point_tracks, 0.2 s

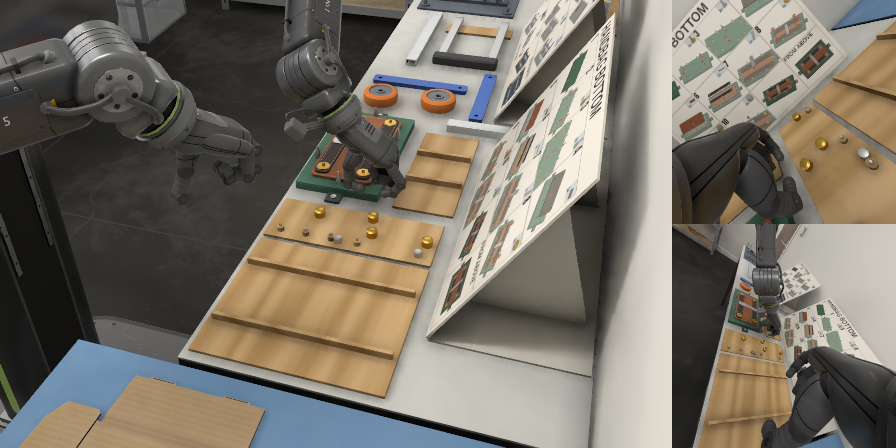R -122 -35 802, 2 79 62, 81 -38 45, 39, tips 13 4 97, 13 74 98, 5 37 63, -8 34 55, -18 33 50. L 53 -41 1081, 1 79 61, -95 -19 26, 13, tips 14 -21 90, 14 -58 91, 5 -37 62, -8 -34 55, -18 -33 50. Base. Camera 663, -2 -79 -61
0: (206.6, 89.9, 0.728)
1: (196.3, 200.3, 0.789)
2: (244.3, 180.8, 0.815)
3: (0.013, 0.004, 0.097)
4: (0.013, 0.074, 0.098)
5: (0.005, 0.037, 0.063)
6: (-0.008, 0.034, 0.055)
7: (-0.018, 0.033, 0.050)
10: (373.7, 122.0, 1.007)
11: (361.0, 192.4, 1.085)
12: (383.0, 196.5, 1.077)
13: (0.014, -0.021, 0.090)
14: (0.014, -0.058, 0.091)
15: (0.005, -0.037, 0.062)
16: (-0.008, -0.034, 0.055)
17: (-0.018, -0.033, 0.050)
base: (0.000, 0.000, 0.000)

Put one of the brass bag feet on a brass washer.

0: (206.4, 89.4, 0.728)
1: (195.9, 200.0, 0.789)
2: (244.3, 180.3, 0.816)
3: (0.013, 0.004, 0.096)
7: (-0.018, 0.033, 0.049)
10: (374.5, 134.1, 1.000)
11: (361.6, 204.3, 1.078)
12: (384.7, 208.7, 1.068)
13: (0.014, -0.020, 0.091)
14: (0.014, -0.059, 0.092)
15: (0.005, -0.037, 0.063)
16: (-0.009, -0.034, 0.055)
